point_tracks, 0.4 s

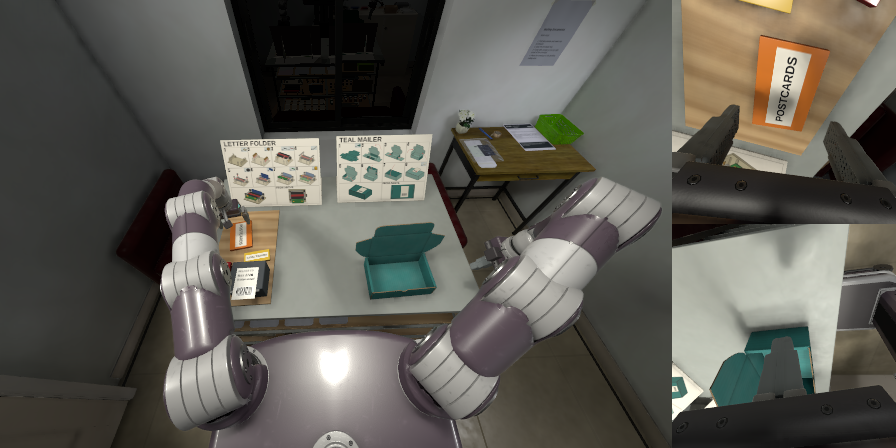R 452 135 779, -29 47 83, 6 88 -48, 0. L -405 -6 964, -5 47 88, -97 18 -15, 94. Base. Camera 871, 0 -60 -80
0: (508.6, 250.8, 0.680)
1: (474.4, 261.9, 0.784)
2: (476.5, 267.9, 0.774)
10: (222.6, 205.2, 0.859)
11: (218.4, 224.0, 0.956)
12: (248.1, 218.9, 0.973)
base: (0.000, 0.000, 0.000)

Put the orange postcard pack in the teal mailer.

0: (508.6, 250.7, 0.680)
1: (474.4, 261.8, 0.785)
2: (476.5, 267.8, 0.775)
10: (234.5, 214.3, 0.913)
11: (224.9, 230.6, 1.001)
12: (253.8, 227.7, 1.030)
